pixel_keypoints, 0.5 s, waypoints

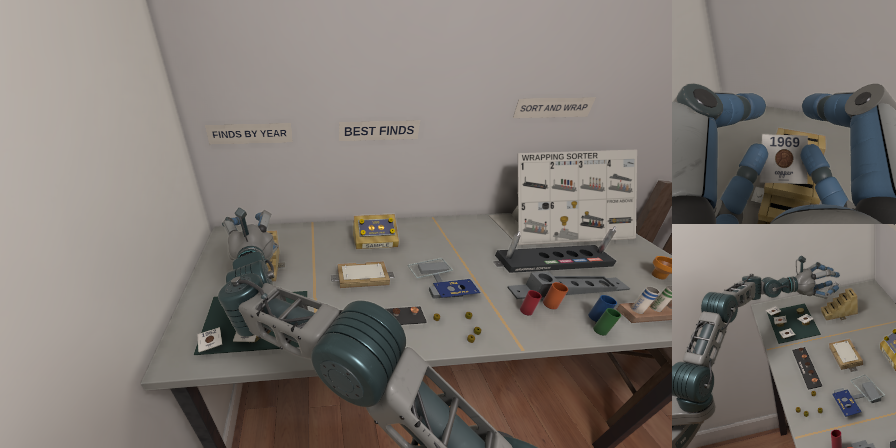R -228 12 798, -25 -38 89, 76 49 42, 54, tips 0 -36 157, 36 0 157, 0 37 158, -36 0 158. Base. Camera 1399, 0 -84 -55

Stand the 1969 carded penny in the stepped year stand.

R420534595415481563434498564t500500500i500500501m500497499r503500499 B500500500
